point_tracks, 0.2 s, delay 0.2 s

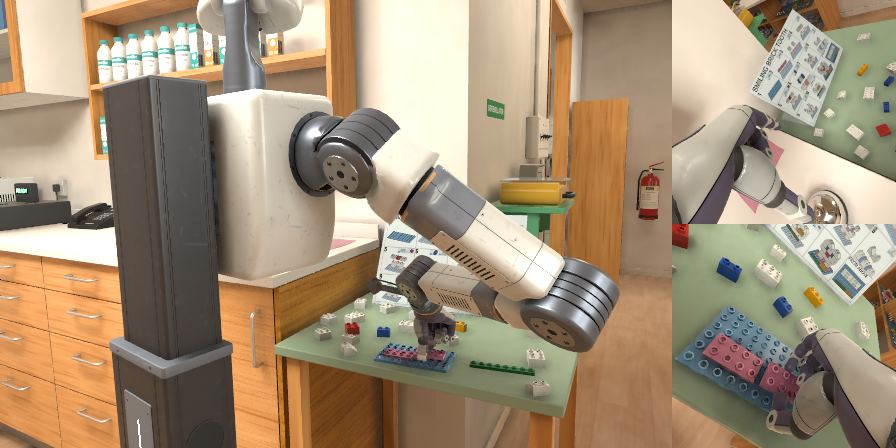R 197 283 1063, 3 99 13, 44 -13 89, 16, tips 17 25 106, 17 67 108, 7 45 66, -10 41 59, -21 41 53. L -121 -113 1333, 3 99 13, -92 8 -38, 72, tips 15 12 123, 15 -105 124, 7 -44 74, -10 -40 66, -21 -39 60. Base. Camera 447, -3 -99 -14
0: (426.8, 300.9, 1.047)
1: (424.6, 358.3, 1.047)
2: (429.3, 352.1, 1.079)
3: (0.017, 0.025, 0.106)
4: (0.017, 0.067, 0.108)
5: (0.007, 0.045, 0.066)
6: (-0.010, 0.041, 0.059)
7: (-0.021, 0.041, 0.053)
10: (288.2, 135.8, 1.317)
11: (273.5, 181.8, 1.316)
12: (306.1, 180.2, 1.351)
13: (0.015, 0.012, 0.123)
14: (0.015, -0.105, 0.124)
15: (0.007, -0.044, 0.074)
16: (-0.010, -0.040, 0.066)
17: (-0.021, -0.039, 0.060)
base: (0.000, 0.000, 0.000)

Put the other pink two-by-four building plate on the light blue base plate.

0: (427.4, 303.0, 1.051)
1: (423.1, 359.9, 1.051)
2: (427.7, 354.7, 1.080)
4: (0.018, 0.063, 0.106)
6: (-0.010, 0.042, 0.059)
7: (-0.021, 0.040, 0.054)
10: (288.2, 135.8, 1.317)
11: (273.4, 181.8, 1.316)
12: (306.1, 180.2, 1.351)
14: (0.015, -0.106, 0.124)
